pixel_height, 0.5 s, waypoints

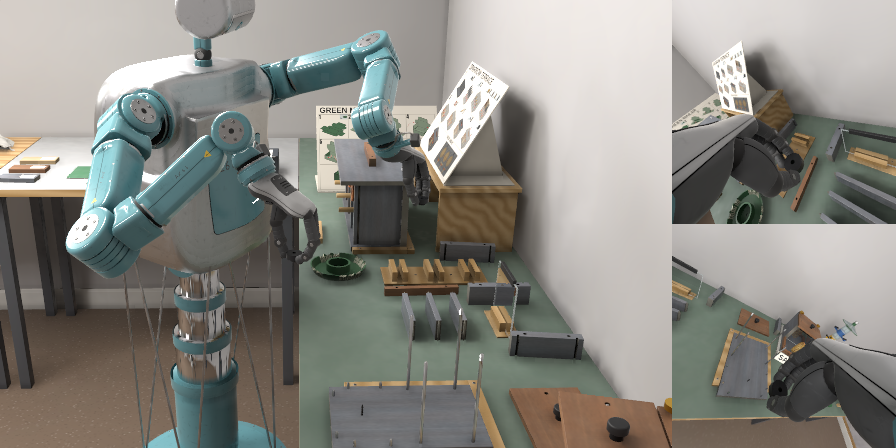R -63 487 1124, 1 100 0, 88 -1 -47, 19, tips 15 29 124, 23 63 125, 6 63 125. L 185 509 1484, 23 97 -10, -48 2 -87, 16, tips 15 -31 124, 23 -66 126, 6 -59 123. Base. Camera 788, 1 36 93, 100 -2 0

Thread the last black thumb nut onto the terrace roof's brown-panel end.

R294251302500500500485t501525491i499487496m500488494 L417196279500500500485t505478492i498519493m500501500 B457631602
